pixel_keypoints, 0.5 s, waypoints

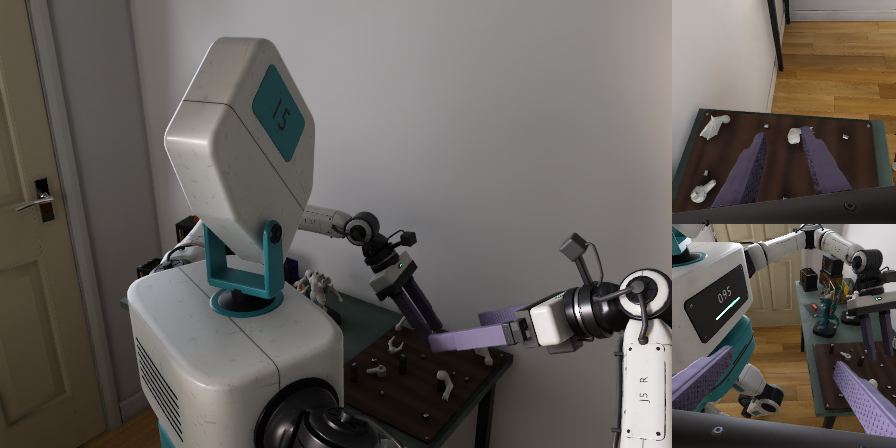R 187 155 856, -70 25 67, 67 -10 73, 128. L 200 223 1237, 56 83 4, -42 33 -84, 44. Camera 1533, -1 -93 -37

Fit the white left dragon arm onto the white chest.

R703639500599677500651640500 L569634499601712496608688497
